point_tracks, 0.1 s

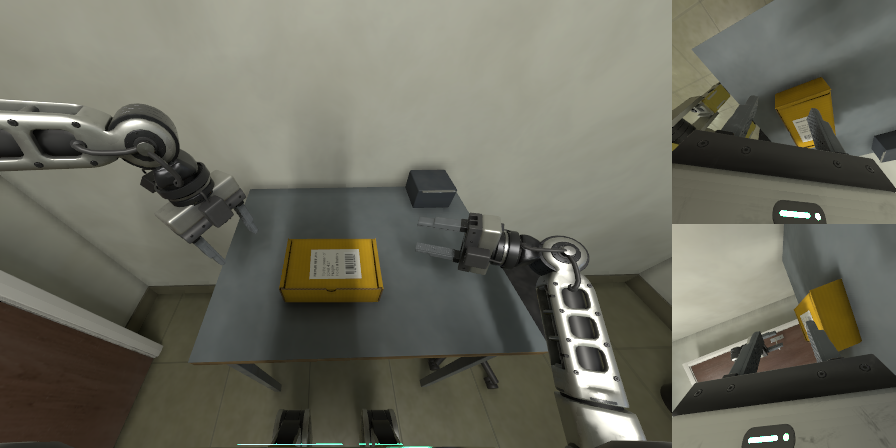R 180 24 461, -89 -15 42, 16 77 61, 60. L -188 33 419, 18 66 73, 56 -68 48, 70. Base. Head 0 48. Camera 1310, 0 -67 -74
0: (491.4, 246.2, 0.411)
1: (423.9, 219.4, 0.437)
2: (420.7, 248.4, 0.486)
10: (193.5, 192.0, 0.331)
11: (252.3, 224.5, 0.440)
12: (215.1, 259.1, 0.397)
base: (0.000, 0.000, 0.000)
head: (-0.001, 0.837)

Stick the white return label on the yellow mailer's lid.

done
